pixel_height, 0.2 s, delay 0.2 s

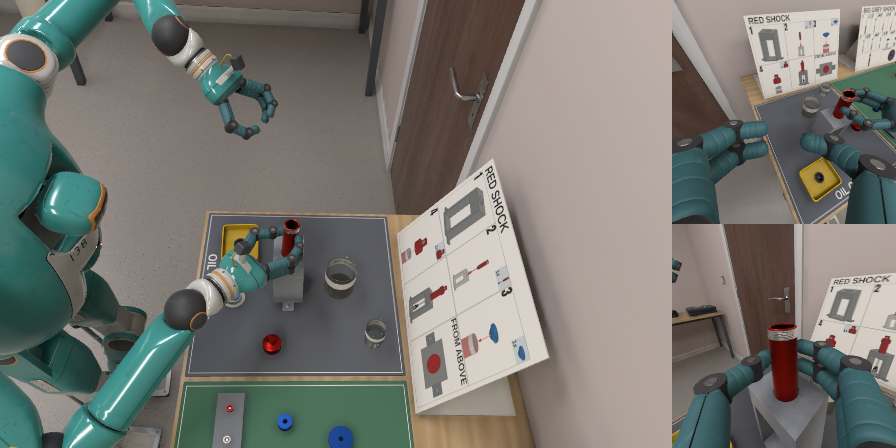R -33 797 589, 67 9 74, 74 0 -67, 23, tips 0 -20 145, 12 20 146, -12 20 146. L -90 697 789, 74 58 -34, -42 0 -91, 30, tips 0 24 129, 12 -23 130, -12 -23 131. Base. Camera 972, 6 78 62, 100 -7 0

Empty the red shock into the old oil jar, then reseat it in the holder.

R285241166506500495485t500524490i500479491m500478491 L264125275500500500501t500500500i500500500m500500500 B500500500
